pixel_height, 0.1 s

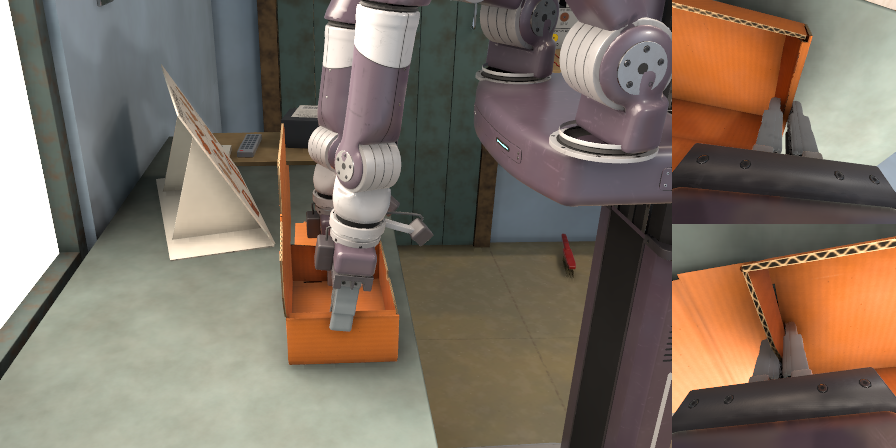R -5 559 994, 0 100 0, 8 0 -100, 7. L 2 500 776, -15 99 3, 6 4 -100, 11. Base. Camera 574, 0 42 91, 100 1 0

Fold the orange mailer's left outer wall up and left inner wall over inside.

R336277010501500499518 L341317073502500499497 B500500500
